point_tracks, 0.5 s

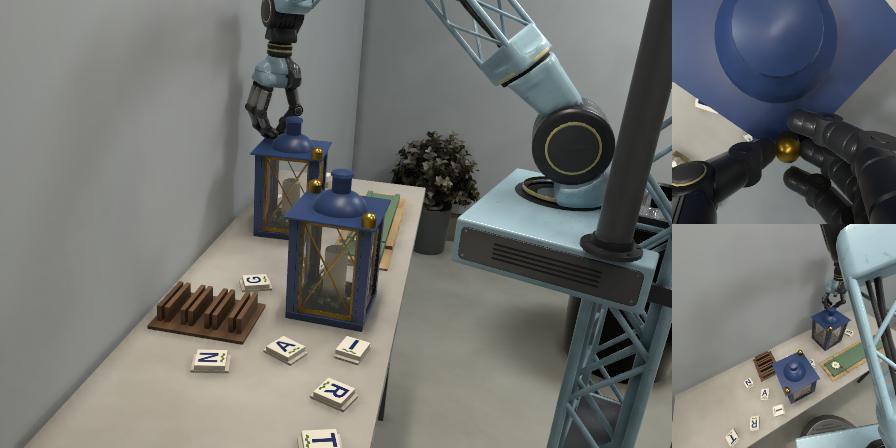R -154 -239 1646, -11 93 36, -87 9 -49, 20, tips 0 -19 174, 30 11 175, 0 24 178, -30 11 175. Camera 651, 7 -92 -38
0: (276.5, 78.2, 1.603)
1: (280.0, 126.7, 1.655)
2: (265.4, 127.0, 1.636)
3: (0.000, -0.019, 0.174)
4: (0.030, 0.011, 0.175)
5: (0.000, 0.024, 0.178)
6: (-0.030, 0.011, 0.175)

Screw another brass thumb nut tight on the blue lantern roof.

0: (275.8, 78.1, 1.601)
1: (276.9, 126.8, 1.650)
2: (267.1, 126.7, 1.639)
3: (0.000, -0.014, 0.173)
4: (0.030, 0.016, 0.177)
5: (0.000, 0.014, 0.175)
6: (-0.030, 0.016, 0.176)
